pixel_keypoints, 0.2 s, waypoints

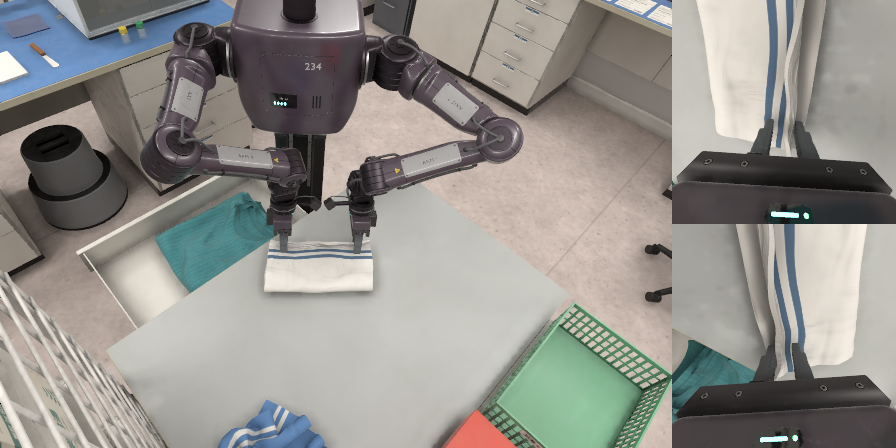R -147 59 1210, -6 81 58, 4 58 -81, 22. L 59 61 1226, -6 81 58, -4 -58 81, 29. Base. Camera 1816, 7 -61 -79

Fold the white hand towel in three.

R447479496449512515447539499 L523481495519513512520540502 B500500500
